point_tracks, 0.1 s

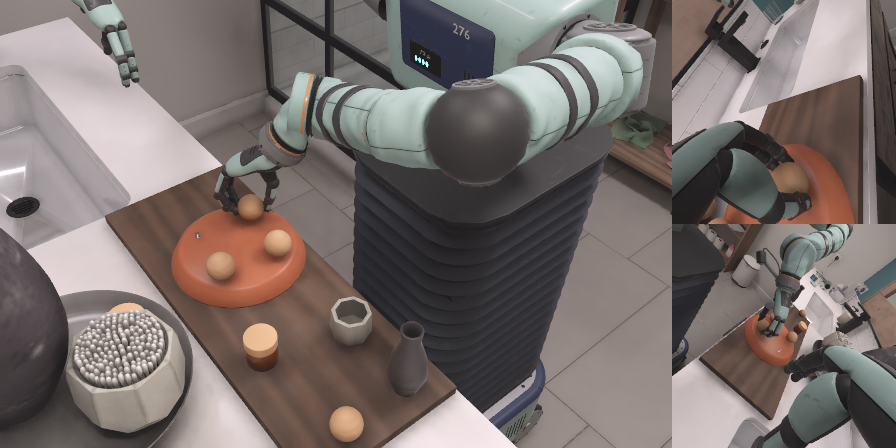R -321 -239 994, -1 74 68, 55 57 -61, 81, tips 13 -10 103, 18 89 104, 3 90 105. L -122 -28 966, 0 74 67, 100 5 -6, 29, tips 13 -19 104, 18 -60 105, 3 -61 105. Base. Camera 696, 0 -74 -68
0: (99.4, -17.8, 0.912)
1: (106.4, 47.7, 1.025)
2: (130.5, 76.4, 0.963)
3: (0.013, -0.010, 0.103)
4: (0.018, 0.089, 0.104)
5: (0.003, 0.090, 0.105)
10: (242.6, 133.9, 0.886)
11: (267.3, 204.2, 0.965)
12: (233.6, 202.5, 0.968)
13: (0.013, -0.019, 0.104)
14: (0.018, -0.060, 0.105)
15: (0.003, -0.061, 0.105)
base: (0.000, 0.000, 0.000)

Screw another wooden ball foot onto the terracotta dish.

0: (99.4, -17.8, 0.913)
1: (106.3, 47.6, 1.025)
2: (130.5, 76.4, 0.963)
10: (243.9, 134.6, 0.886)
11: (261.5, 207.1, 0.961)
12: (241.5, 200.0, 0.972)
13: (0.014, -0.037, 0.099)
14: (0.018, -0.048, 0.102)
15: (0.004, -0.054, 0.103)
